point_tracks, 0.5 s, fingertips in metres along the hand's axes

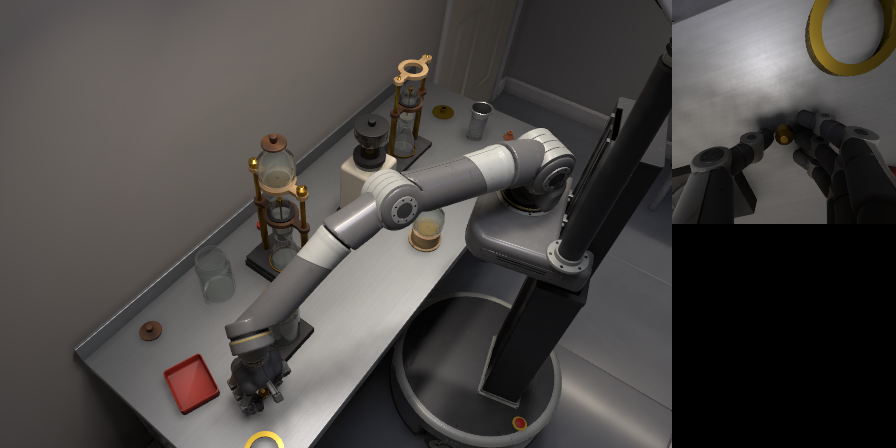R -177 400 1303, -1 64 77, -85 40 -34, 27, tips 0 -26 175, 30 25 178, 0 24 178, -30 25 178. Base. Camera 2064, 1 -64 -77
0: (256.6, 367.2, 1.211)
1: (270.4, 383.9, 1.311)
2: (253.1, 393.7, 1.295)
3 thumb: (0.000, -0.026, 0.175)
4 index: (0.030, 0.025, 0.178)
5 middle: (0.000, 0.024, 0.178)
6 ring: (-0.030, 0.025, 0.178)
base: (0.000, 0.000, 0.000)

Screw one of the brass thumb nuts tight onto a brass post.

0: (256.9, 368.1, 1.214)
1: (266.7, 386.9, 1.310)
2: (257.0, 392.4, 1.301)
3 thumb: (0.000, -0.016, 0.172)
4 index: (0.030, 0.018, 0.176)
5 middle: (0.000, 0.017, 0.176)
6 ring: (-0.030, 0.017, 0.176)
